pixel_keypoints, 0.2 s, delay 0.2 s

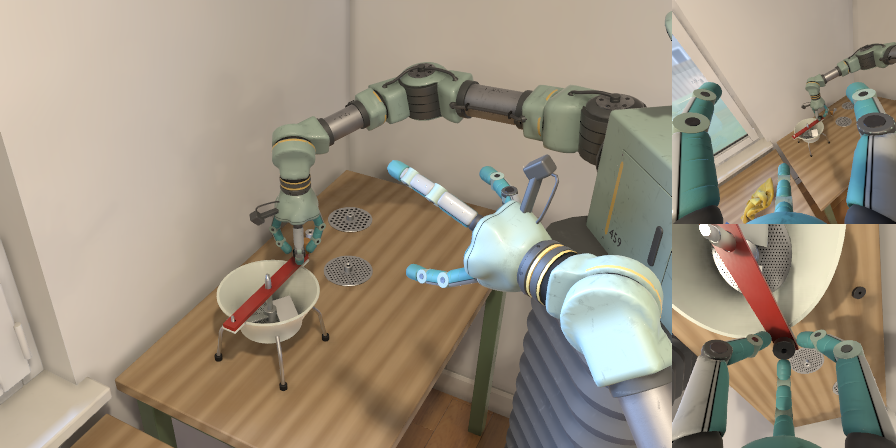R -75 54 1472, 1 82 57, -9 -56 82, 35, tips 0 -25 147, 22 13 146, -22 13 147. L 114 -19 816, -56 -40 73, 81 -46 37, 142, tips 0 82 147, 71 -41 147, -71 -41 147. Base. Camera 1050, -1 -83 -56

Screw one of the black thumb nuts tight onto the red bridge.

R460464500463547503463528497t500505500i497498500m505498500 L677542500651427500543525500 B500500500
